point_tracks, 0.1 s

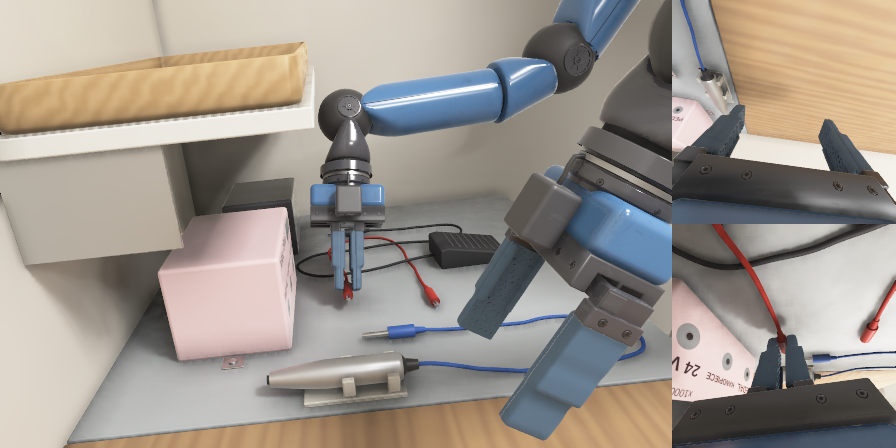R 15 73 677, 1 98 -21, 100 0 5, 11. L 110 88 346, -44 85 30, 2 34 -94, 94. Camera 336, -10 -93 -35
0: (345.4, 189.2, 0.701)
1: (334.5, 279.9, 0.676)
2: (358.6, 279.8, 0.677)
10: (612.8, 199.6, 0.310)
11: (535.1, 417.2, 0.292)
12: (478.9, 313.5, 0.400)

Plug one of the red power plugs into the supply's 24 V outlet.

0: (358.0, 157.2, 0.695)
1: (342.8, 246.1, 0.668)
2: (358.7, 247.3, 0.667)
10: (614.1, 198.6, 0.310)
11: (536.4, 416.0, 0.292)
12: (479.8, 312.7, 0.400)
